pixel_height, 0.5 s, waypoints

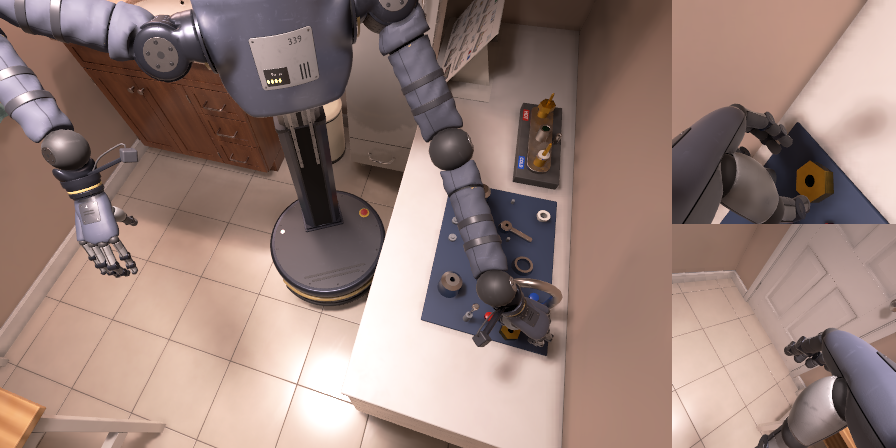R -495 689 351, 0 100 0, 21 0 -98, 96, tips 15 -12 123, 21 106 124, 4 106 125, -13 107 122, -28 104 102. L 356 940 216, 9 98 15, -85 0 52, 54, tips 15 -12 125, 24 -81 126, 6 -81 125, -10 -40 66, -21 -39 60. Base. Camera 1011, -7 87 48, 100 8 0

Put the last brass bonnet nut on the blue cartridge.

R131244323t500500500 L509330027500500501501t500500500i500500500m500500500l500500500
